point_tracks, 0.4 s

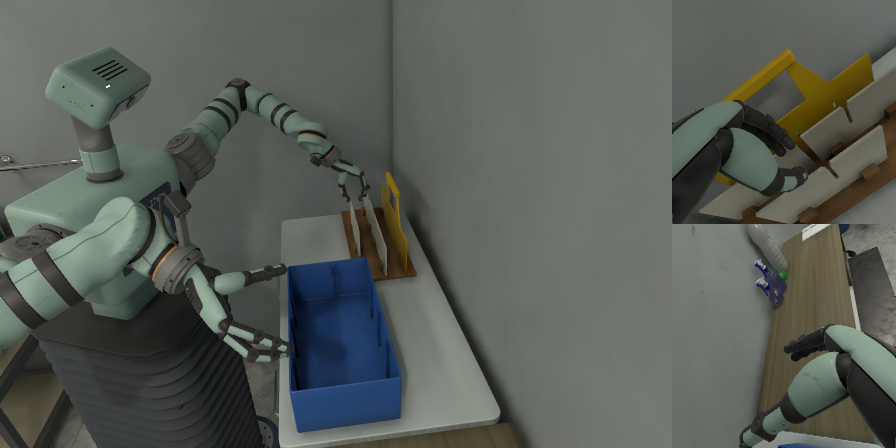R -66 100 526, 95 6 31, 11 86 -51, 81, tips 13 -10 103, 18 89 104, 3 90 105. L 50 -74 1231, 9 94 32, -99 11 -5, 22, tips 13 -23 104, 18 -56 105, 4 -59 105. Base. Camera 715, -7 -86 -51
0: (173.0, 306.1, 0.488)
1: (278.0, 268.4, 0.551)
2: (281.7, 348.8, 0.500)
3: (0.013, -0.010, 0.103)
4: (0.018, 0.089, 0.104)
5: (0.003, 0.090, 0.105)
10: (349.6, 153.9, 1.193)
11: (345.6, 197.4, 1.230)
12: (360.4, 195.8, 1.232)
13: (0.013, -0.023, 0.104)
14: (0.018, -0.056, 0.105)
15: (0.004, -0.059, 0.105)
base: (0.000, 0.000, 0.000)

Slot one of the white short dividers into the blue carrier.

0: (172.8, 306.2, 0.488)
1: (277.8, 268.5, 0.551)
2: (281.5, 348.9, 0.500)
10: (349.9, 154.0, 1.193)
11: (344.8, 197.5, 1.230)
12: (361.8, 195.7, 1.232)
13: (0.013, -0.019, 0.104)
14: (0.018, -0.060, 0.105)
15: (0.004, -0.060, 0.106)
